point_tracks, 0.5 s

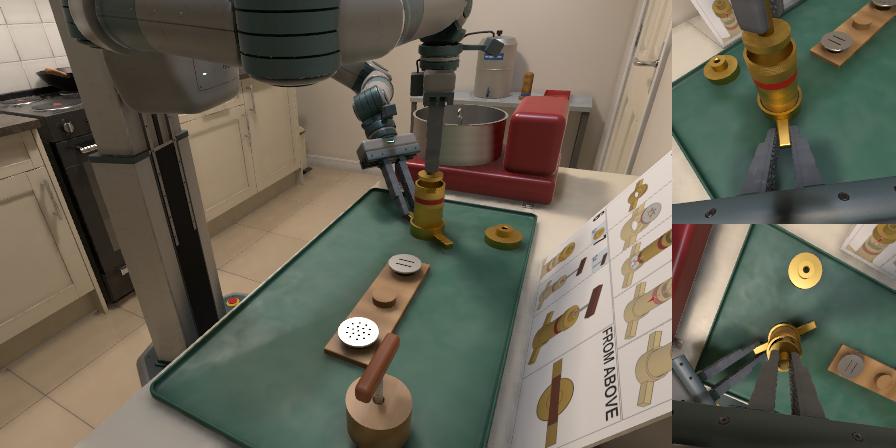R 177 -113 745, 4 88 47, -19 47 -86, 15. L 157 -30 859, 30 93 -22, -92 22 -32, 18. Base. Camera 1210, -4 -88 -47
0: (435.9, 95.0, 0.688)
1: (430.7, 158.8, 0.760)
2: (431.1, 165.2, 0.730)
10: (390.3, 158.6, 0.885)
11: (401.0, 210.8, 0.853)
12: (416.2, 207.1, 0.865)
base: (0.000, 0.000, 0.000)

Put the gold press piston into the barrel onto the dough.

0: (434.1, 103.0, 0.694)
1: (429.8, 166.9, 0.759)
2: (429.9, 170.7, 0.742)
10: (390.3, 158.5, 0.885)
11: (404.9, 209.8, 0.856)
12: (412.9, 207.8, 0.862)
